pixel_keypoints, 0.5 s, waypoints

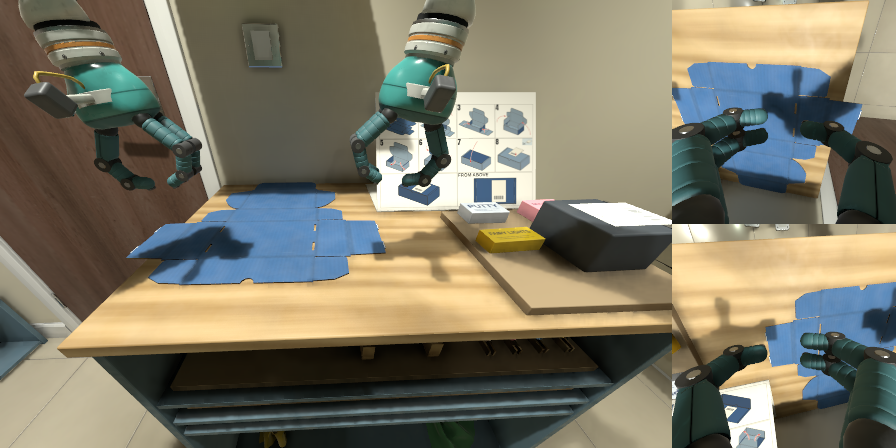R 78 -59 327, -18 84 52, -98 -15 -10, 32, tips 0 -25 129, 12 24 130, -12 24 130. L -249 -55 329, 17 83 52, -98 15 8, 32, tips 0 25 129, 12 -24 131, -12 -24 131. Base. Head 0 31. Camera 277, 0 -85 -52

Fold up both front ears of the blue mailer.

R582298500571443501534434500t500500500i500500500m500500500 L275306501316448501348439501t500500500i500500499m500500499 B507541516 E501500
